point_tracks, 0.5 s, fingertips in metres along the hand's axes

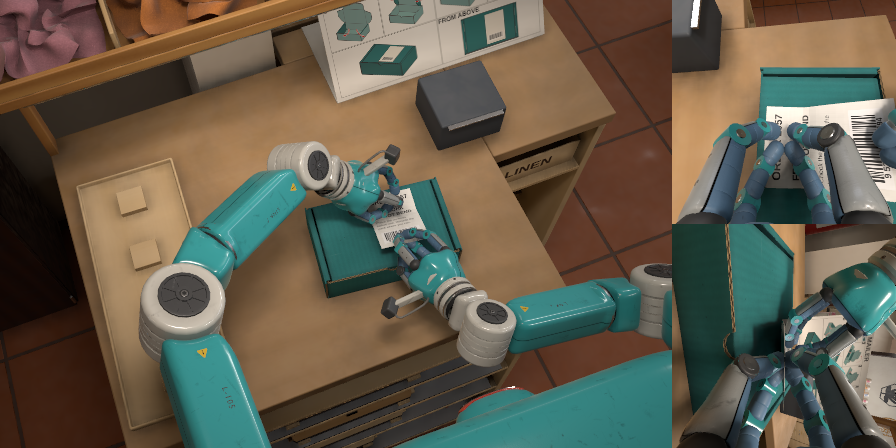R 105 26 1186, -44 -56 71, 54 -79 -28, 0, tips 0 -6 123, 7 0 123, 0 7 123, -7 0 123. L 86 -39 1237, 64 19 75, 69 28 -66, 9, tips 0 13 123, 14 0 123, 0 -9 121, -10 0 121. Base. Camera 1168, -2 -45 -89
0: (446.9, 288.6, 1.101)
1: (400.5, 245.3, 1.189)
2: (408.0, 234.9, 1.183)
3 thumb: (0.000, -0.006, 0.123)
4 index: (0.007, 0.000, 0.123)
5 middle: (0.000, 0.007, 0.123)
6 ring: (-0.007, 0.000, 0.123)
10: (341.2, 181.2, 1.147)
11: (395.8, 200.7, 1.227)
12: (382.2, 196.0, 1.246)
13 thumb: (0.000, 0.013, 0.123)
14 index: (0.014, 0.000, 0.123)
15 middle: (0.000, -0.009, 0.121)
16 ring: (-0.010, 0.000, 0.121)
base: (0.000, 0.000, 0.000)

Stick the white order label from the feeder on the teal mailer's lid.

0: (447.7, 286.8, 1.095)
1: (397.9, 247.8, 1.185)
2: (411.7, 228.7, 1.175)
3 thumb: (0.000, -0.016, 0.123)
4 index: (0.017, 0.000, 0.123)
5 middle: (0.000, 0.017, 0.124)
6 ring: (-0.017, 0.000, 0.123)
10: (341.8, 183.6, 1.153)
11: (399.3, 204.5, 1.228)
12: (379.3, 197.5, 1.257)
13 thumb: (0.000, 0.014, 0.123)
15 middle: (0.000, -0.023, 0.126)
16 ring: (-0.023, 0.000, 0.127)
